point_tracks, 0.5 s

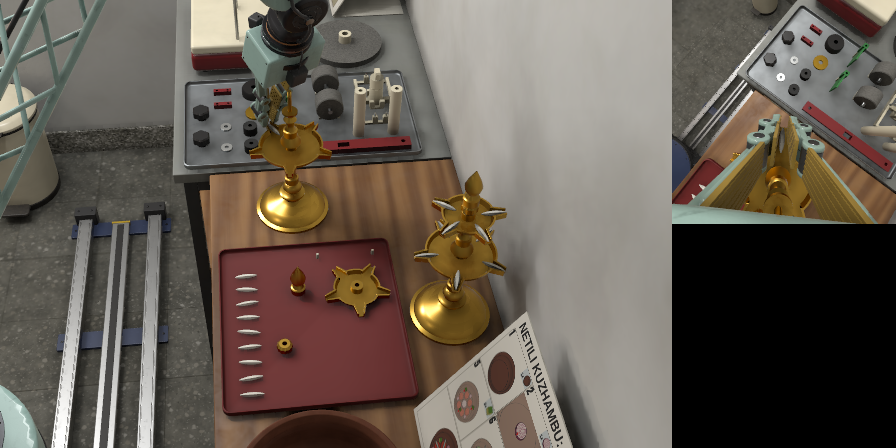R -135 -220 1666, -21 44 87, 81 -42 40, 12. Camera 1283, 2 -68 -74
0: (275.5, 75.6, 1.561)
1: (259.9, 114.5, 1.659)
2: (273.6, 108.6, 1.672)

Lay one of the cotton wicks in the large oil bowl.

0: (273.0, 67.1, 1.544)
1: (257.6, 108.2, 1.641)
2: (271.3, 102.0, 1.655)
